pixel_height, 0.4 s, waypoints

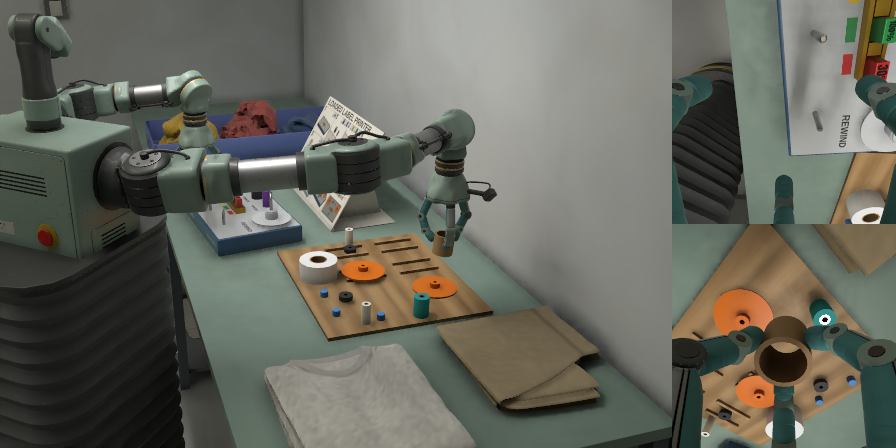R 235 692 1536, 0 100 0, -84 0 -54, 37, tips 0 -26 146, 22 13 146, -25 14 146. L -352 703 1921, 0 100 0, 63 0 77, 120, tips 0 68 147, 59 -34 146, -59 -34 147. Base. Camera 866, 0 40 92, 100 0 0

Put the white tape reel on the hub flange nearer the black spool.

R444237174500500500485t500509497i488492495m511494496 L198179163500500500501t500500500i500500500m500500500 B503506462
